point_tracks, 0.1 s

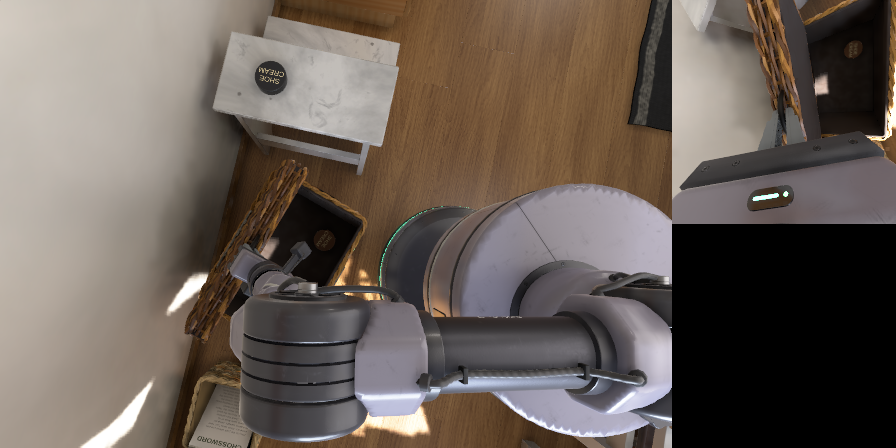R -180 60 871, -38 -25 89, 75 48 45, 10. Camera 1441, -1 -7 -100
0: (261.1, 272.1, 0.763)
1: (242.1, 248.6, 0.864)
2: (254.2, 255.0, 0.877)

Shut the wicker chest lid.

0: (280.6, 283.9, 0.777)
1: (264.0, 260.6, 0.882)
2: (272.0, 264.9, 0.891)
